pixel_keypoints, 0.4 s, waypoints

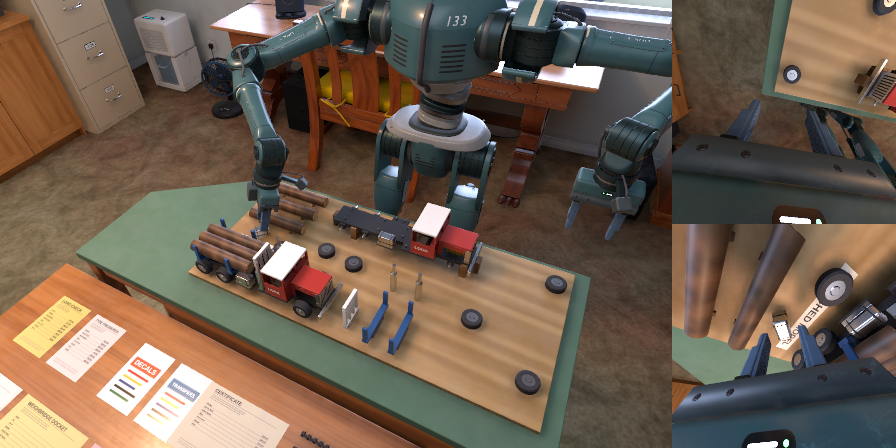R -190 -9 1152, -19 75 63, 27 66 -71, 40. L 512 7 894, 6 72 69, -87 -30 38, 63. Base. Camera 845, -6 -72 -69

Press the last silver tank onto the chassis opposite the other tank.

R428452516423494515427517516 L773434500
